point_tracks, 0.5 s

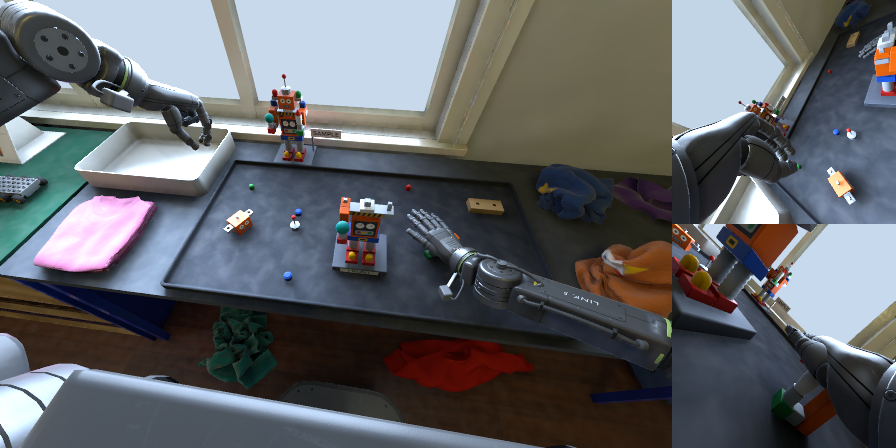R 217 58 638, -17 21 96, -34 -93 14, 25, tips 47 87 63, 22 121 81, 3 129 86, -15 122 82, -33 103 72. L -256 -154 468, 0 61 79, -61 63 -48, 6, tips 13 -30 105, 20 -48 106, 5 -49 105, -8 -34 56, -18 -33 50. Base. Camera 555, 0 -62 -79
0: (449.3, 239.0, 0.523)
1: (423.9, 254.4, 0.635)
2: (417.0, 237.7, 0.641)
3: (0.047, 0.087, 0.063)
4: (0.022, 0.121, 0.081)
5: (0.003, 0.129, 0.086)
6: (-0.015, 0.122, 0.082)
7: (-0.033, 0.103, 0.072)
10: (162.9, 70.2, 0.373)
11: (191.7, 143.8, 0.462)
12: (203.7, 137.4, 0.474)
13: (0.013, -0.030, 0.105)
14: (0.020, -0.048, 0.106)
15: (0.005, -0.049, 0.105)
16: (-0.008, -0.034, 0.056)
17: (-0.018, -0.033, 0.050)
base: (0.000, 0.000, 0.000)

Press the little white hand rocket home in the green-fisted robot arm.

0: (448.9, 240.6, 0.526)
1: (423.2, 255.3, 0.638)
2: (416.6, 238.8, 0.644)
3: (0.046, 0.087, 0.063)
4: (0.022, 0.120, 0.081)
5: (0.003, 0.128, 0.086)
7: (-0.034, 0.102, 0.073)
10: (163.3, 70.0, 0.373)
11: (192.0, 143.6, 0.462)
12: (203.9, 137.2, 0.475)
15: (0.005, -0.048, 0.105)
17: (-0.018, -0.033, 0.051)
